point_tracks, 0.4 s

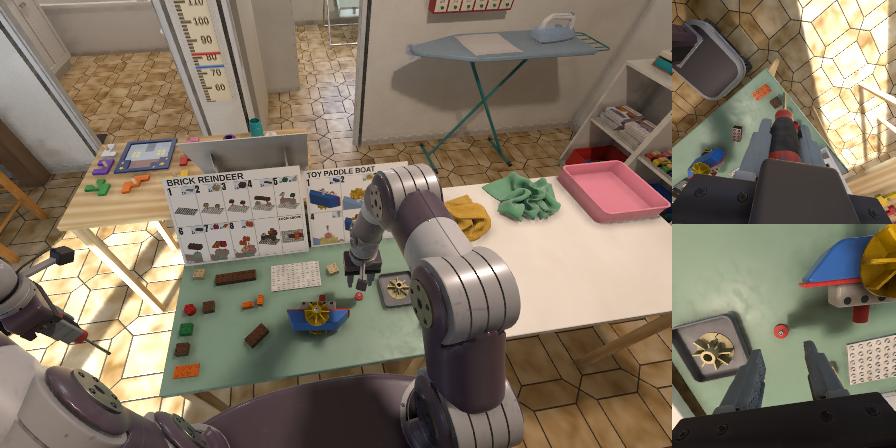R 68 163 891, -1 64 77, -100 7 -7, 46. L -501 193 577, 1 62 78, -77 -50 41, 30. Base. Camera 900, 0 -64 -77
0: (361.6, 256.3, 0.799)
1: (369.8, 278.8, 0.893)
2: (347.2, 280.6, 0.889)
10: (12.6, 299.1, 0.483)
11: (60.2, 318.6, 0.587)
12: (71.3, 335.8, 0.566)
base: (0.000, 0.000, 0.000)

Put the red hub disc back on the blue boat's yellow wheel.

0: (361.5, 269.0, 0.851)
1: (369.4, 288.7, 0.946)
2: (348.1, 290.5, 0.942)
10: (12.7, 298.6, 0.483)
11: (61.3, 319.8, 0.585)
12: (70.3, 333.7, 0.569)
